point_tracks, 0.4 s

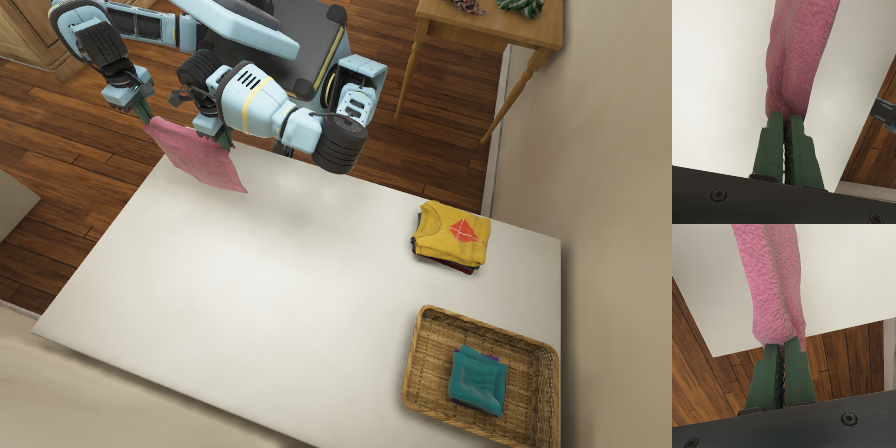R -505 -283 866, -6 46 89, -33 83 -45, 4. L -282 -206 835, -6 46 89, 34 -82 45, 4. Base. Camera 969, 5 -46 -88
0: (123.1, 78.8, 0.760)
1: (149.1, 114.2, 0.872)
2: (143.8, 120.2, 0.861)
10: (212.9, 107.1, 0.729)
11: (228.2, 140.0, 0.841)
12: (223.5, 146.7, 0.830)
base: (0.000, 0.000, 0.000)

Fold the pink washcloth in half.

0: (126.5, 87.3, 0.778)
1: (151.1, 121.1, 0.889)
2: (146.4, 126.5, 0.879)
10: (215.2, 115.9, 0.748)
11: (230.2, 146.8, 0.859)
12: (225.5, 153.7, 0.848)
